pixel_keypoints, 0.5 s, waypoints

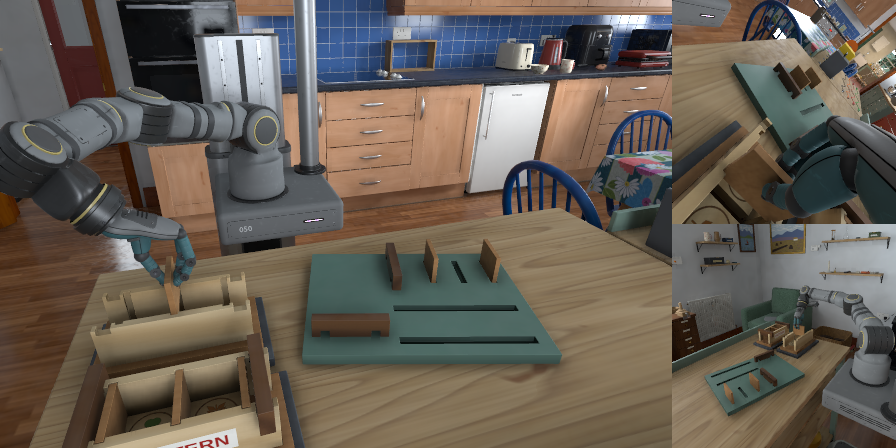R -227 71 560, 5 88 47, 94 -20 27, 3, tips 13 30 104, 17 46 105, 3 46 105. Base. Camera 444, 0 -89 -45

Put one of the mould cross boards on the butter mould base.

R320504540334617537348613534t500512496i500492497m501496498 B500500500
